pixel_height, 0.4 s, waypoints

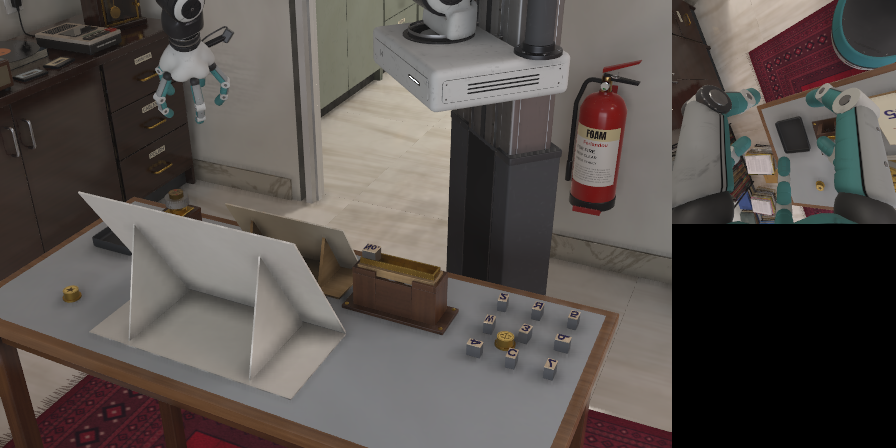R -315 590 1610, -8 91 40, -24 37 -90, 92, tips 0 -56 147, 51 -17 147, 31 43 147, -31 43 147, -51 -17 147. Base. Camera 880, -2 48 88, 100 3 0

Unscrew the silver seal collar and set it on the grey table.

R186120261479572519498t500503500i499500500m500500500r500500500l501500500 B500500500
